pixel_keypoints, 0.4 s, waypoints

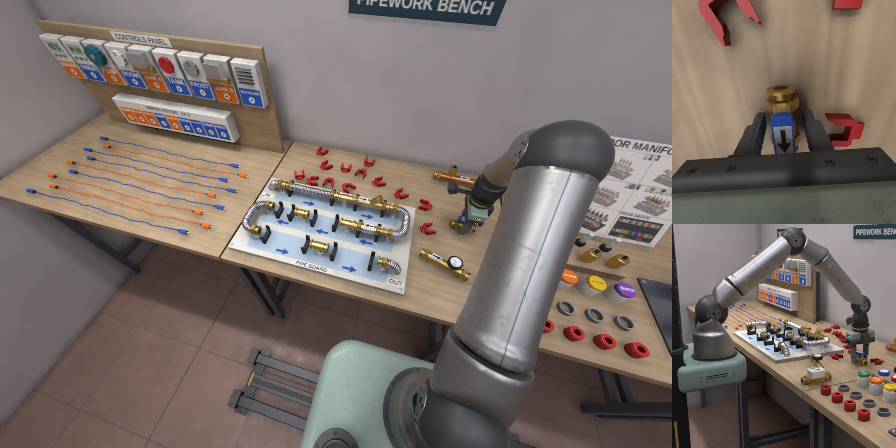R 428 5 851, 0 59 81, 28 -78 57, 43. Base. Camera 707, 0 -59 -81

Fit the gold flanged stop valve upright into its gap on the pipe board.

R641467500625505514625497487 B500500500
